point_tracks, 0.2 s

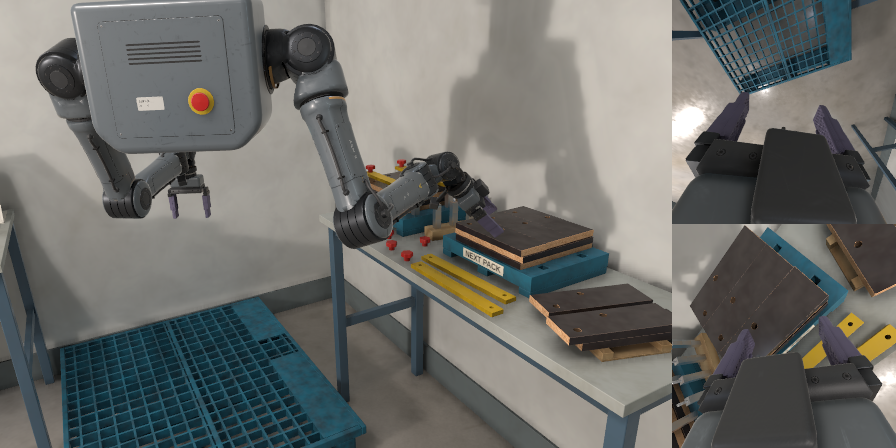R 407 -11 1390, 71 61 34, -9 56 -82, 94. L -460 -33 1714, 5 94 34, 100 -3 -7, 94. Base. Camera 1501, -5 -94 -34
0: (463.1, 189.1, 1.349)
1: (489.1, 206.8, 1.437)
2: (495.7, 231.2, 1.343)
10: (185.4, 176.1, 1.674)
11: (208.3, 212.1, 1.710)
12: (173.3, 213.1, 1.718)
base: (0.000, 0.000, 0.000)

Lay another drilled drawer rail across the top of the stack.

0: (467.0, 185.5, 1.351)
1: (490.7, 209.7, 1.435)
2: (499.3, 228.3, 1.333)
10: (185.6, 176.1, 1.674)
11: (208.4, 212.1, 1.710)
12: (173.4, 213.1, 1.718)
